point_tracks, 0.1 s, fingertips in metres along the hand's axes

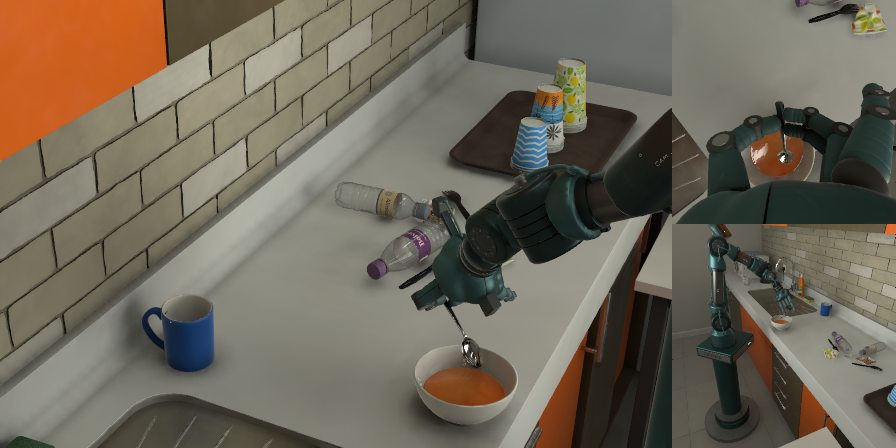R 158 107 1629, -22 42 88, 88 -31 36, 1, tips 0 -13 129, 35 90 138, 12 6 131, -12 6 131, -35 96 135. Camera 1042, 1 -87 -49
0: (470.4, 264.8, 1.523)
1: (437.6, 299.1, 1.625)
2: (450.0, 294.2, 1.633)
3 thumb: (0.000, -0.013, 0.129)
4 index: (0.035, 0.090, 0.138)
5 middle: (0.012, 0.006, 0.131)
6 ring: (-0.012, 0.006, 0.131)
7 little: (-0.035, 0.096, 0.135)

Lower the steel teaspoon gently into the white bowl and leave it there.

0: (470.2, 266.0, 1.521)
1: (437.5, 299.7, 1.624)
2: (449.1, 295.0, 1.631)
3 thumb: (0.000, -0.010, 0.127)
4 index: (0.035, 0.091, 0.138)
5 middle: (0.012, 0.004, 0.130)
6 ring: (-0.012, 0.004, 0.130)
